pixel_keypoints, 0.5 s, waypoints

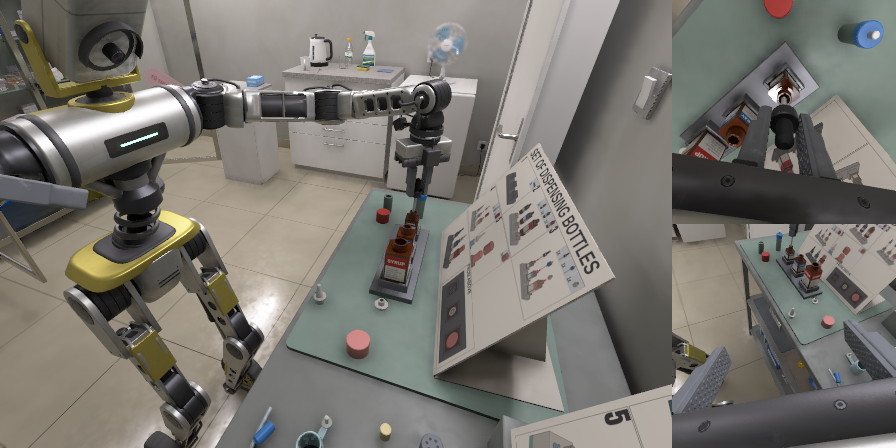R -303 -31 368, 67 14 73, 72 9 -68, 110. L 189 -79 776, 0 83 56, 96 -16 24, 25. Camera 525, 0 -83 -56

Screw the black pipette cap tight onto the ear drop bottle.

R097415500219454500238460500 L585399529581468523574470530
